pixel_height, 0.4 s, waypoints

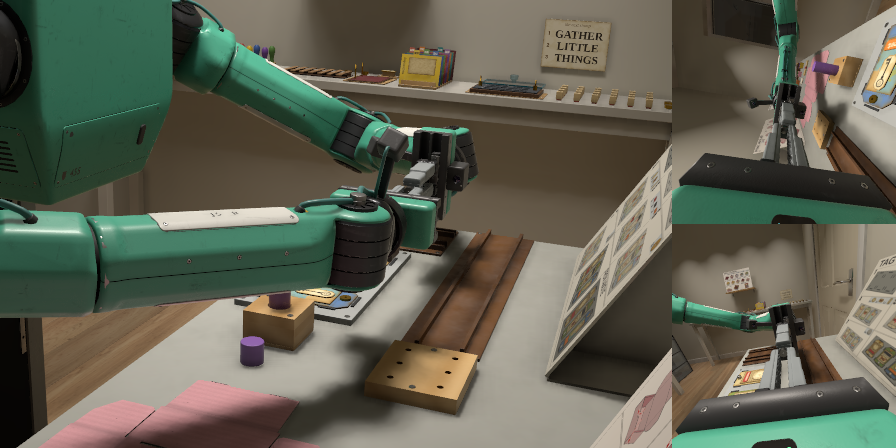R 95 255 967, 33 1 94, 94 1 -33, 11. L 104 251 990, -34 0 -94, 0 100 -1, 10. Base. Camera 393, 1 29 96, 100 -5 0

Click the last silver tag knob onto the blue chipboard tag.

R406196138501500500497 L412188142500500500490 B500500500
